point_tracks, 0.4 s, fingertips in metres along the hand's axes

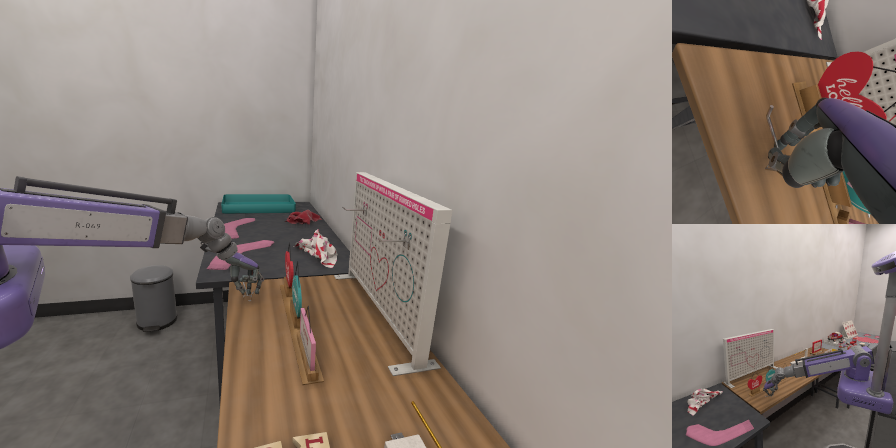R -291 217 1061, 6 100 -4, 73 -2 69, 11, tips 23 46 119, 21 63 123, 4 83 123, -8 25 75, -17 29 66. Base. Camera 567, 6 -96 -29
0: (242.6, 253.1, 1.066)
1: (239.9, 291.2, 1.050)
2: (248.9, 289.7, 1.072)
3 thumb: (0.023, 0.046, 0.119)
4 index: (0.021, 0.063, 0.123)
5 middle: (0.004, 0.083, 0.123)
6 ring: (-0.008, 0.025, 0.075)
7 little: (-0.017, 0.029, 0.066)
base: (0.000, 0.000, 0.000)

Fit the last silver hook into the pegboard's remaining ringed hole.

0: (248.9, 254.8, 1.031)
1: (243.1, 291.5, 1.046)
2: (248.6, 290.2, 1.060)
3 thumb: (0.024, 0.049, 0.117)
4 index: (0.021, 0.060, 0.122)
